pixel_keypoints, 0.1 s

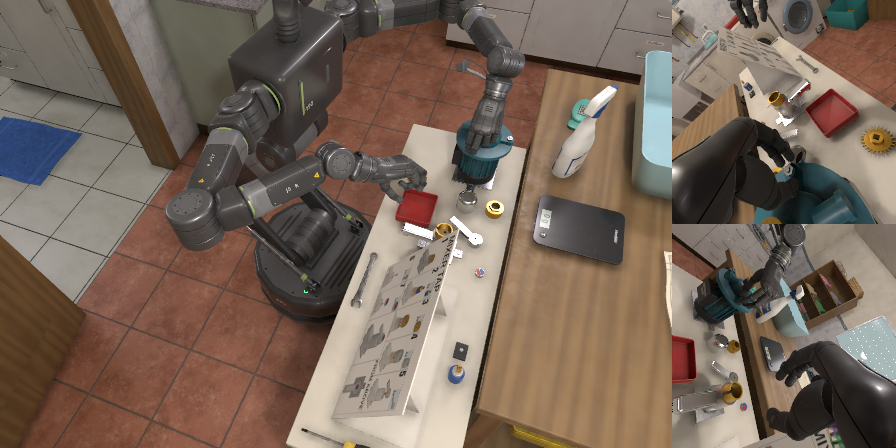R 168 -75 1154, 47 64 61, 82 -58 -2, 35, tips 15 22 124, 23 72 126, 6 72 125, -10 40 66, -21 39 59. L 378 -220 1351, 4 56 83, 40 -77 50, 20, tips 15 -29 125, 24 -64 125, 7 -64 125, -10 -41 64, -22 -40 58. Base. Camera 1976, -4 -57 -82

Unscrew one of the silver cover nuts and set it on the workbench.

R550395499560462500581440499t500499500m500500500r499500500l500499500 L645331501643373498630385503t500500500i500500500m500501500r500501500l500500500 B500500500
